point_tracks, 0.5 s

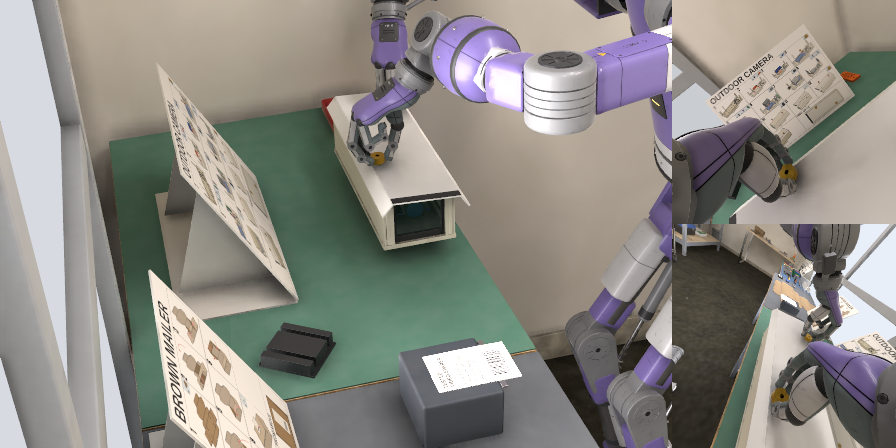R 112 -227 1918, 6 84 53, -8 54 -84, 17, tips 16 30 124, 24 63 125, 6 62 125, -10 41 57. L 68 -115 1744, 6 84 53, 99 -13 9, 17, tips 15 -29 125, 23 -63 126, 6 -61 125, -10 -42 57. Base. Camera 959, -6 -85 -53
0: (395.1, 34.3, 1.854)
1: (397.5, 92.4, 1.933)
2: (396.8, 101.5, 1.902)
3: (0.016, 0.030, 0.124)
4: (0.024, 0.063, 0.125)
5: (0.006, 0.062, 0.125)
6: (-0.010, 0.041, 0.057)
10: (373.2, 86.1, 1.680)
11: (387.6, 151.6, 1.745)
12: (365.1, 154.4, 1.742)
13: (0.015, -0.029, 0.125)
14: (0.023, -0.063, 0.126)
15: (0.006, -0.061, 0.125)
16: (-0.010, -0.042, 0.057)
base: (0.000, 0.000, 0.000)

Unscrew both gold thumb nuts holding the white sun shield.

0: (395.0, 34.5, 1.853)
1: (391.9, 95.7, 1.923)
2: (402.5, 98.4, 1.911)
3: (0.015, 0.038, 0.123)
4: (0.023, 0.059, 0.124)
5: (0.006, 0.058, 0.124)
6: (-0.010, 0.042, 0.057)
10: (372.8, 85.9, 1.680)
11: (378.5, 149.6, 1.753)
12: (373.4, 156.0, 1.736)
13: (0.015, -0.038, 0.123)
14: (0.023, -0.058, 0.125)
15: (0.006, -0.057, 0.124)
16: (-0.010, -0.042, 0.056)
